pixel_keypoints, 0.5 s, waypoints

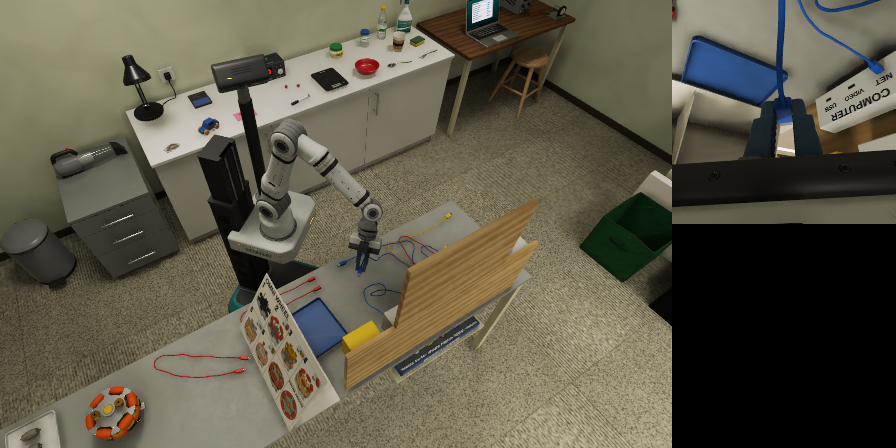R 91 159 1501, -15 93 34, 96 22 -18, 14. Base. Camera 1481, -1 -62 -78

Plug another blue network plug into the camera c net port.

R544491458543541454549540459 B500500500
